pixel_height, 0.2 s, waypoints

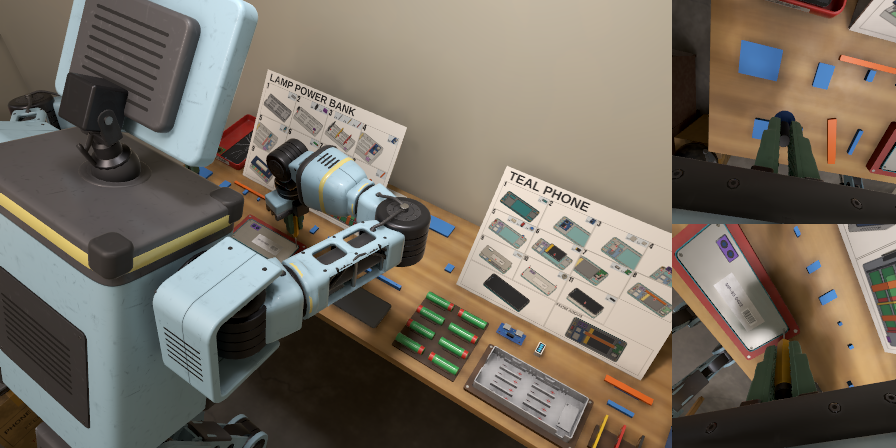R -108 978 870, -1 100 2, 80 0 60, 13. L -388 987 1085, 0 100 0, 81 0 -59, 10. Base. Camera 1075, -1 75 67, 100 1 0

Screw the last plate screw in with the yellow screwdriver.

R294226095498608500487 L192167088500500500491 B500500500
